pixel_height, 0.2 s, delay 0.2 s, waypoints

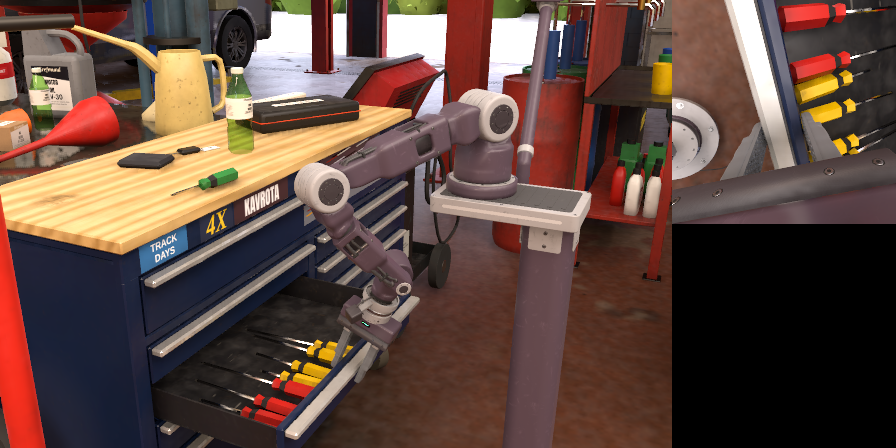R 22 742 1205, -33 93 16, -83 -37 42, 45. Camera 801, 0 34 94, 100 1 0

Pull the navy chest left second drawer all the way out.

R377375057499499497475
